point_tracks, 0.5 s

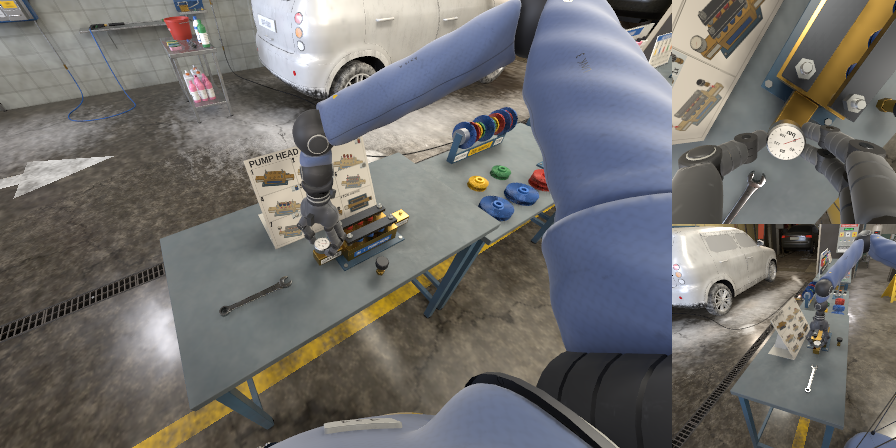R -44 58 789, 0 69 72, 87 36 -34, 41, tips 0 -32 176, 15 31 178, -15 32 178. Base. Head -15 46. Camera 697, 0 -69 -73
0: (318.6, 214.0, 0.702)
1: (312.1, 238.3, 0.799)
2: (329.0, 246.0, 0.779)
3: (0.000, -0.032, 0.176)
4: (0.015, 0.031, 0.178)
5: (-0.015, 0.032, 0.178)
base: (0.000, 0.000, 0.000)
head: (-0.261, 0.805)

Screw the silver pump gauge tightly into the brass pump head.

0: (319.3, 213.6, 0.702)
1: (320.7, 236.0, 0.805)
2: (321.4, 247.7, 0.773)
3: (0.000, -0.018, 0.172)
4: (0.015, 0.020, 0.175)
5: (-0.015, 0.020, 0.175)
